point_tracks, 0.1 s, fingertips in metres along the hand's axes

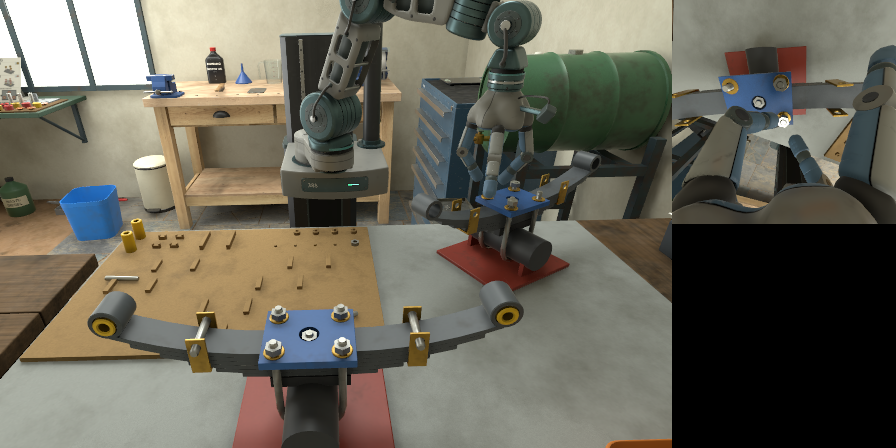R 299 -96 798, 3 88 47, -94 -14 31, 26, tips 0 -23 158, 124 0 138, 0 23 157, -124 0 138. Base. Camera 487, -2 -89 -46
0: (499.7, 110.3, 0.742)
1: (502.6, 174.4, 0.791)
2: (477.2, 172.0, 0.805)
3 thumb: (0.000, -0.023, 0.158)
4 index: (0.124, 0.000, 0.138)
5 middle: (0.000, 0.023, 0.157)
6 ring: (-0.124, 0.000, 0.138)
base: (0.000, 0.000, 0.000)

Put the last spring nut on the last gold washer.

0: (492.2, 105.4, 0.748)
1: (495.3, 169.3, 0.797)
2: (470.5, 167.1, 0.810)
3 thumb: (0.000, -0.022, 0.158)
5 middle: (0.000, 0.022, 0.157)
6 ring: (-0.123, 0.000, 0.139)
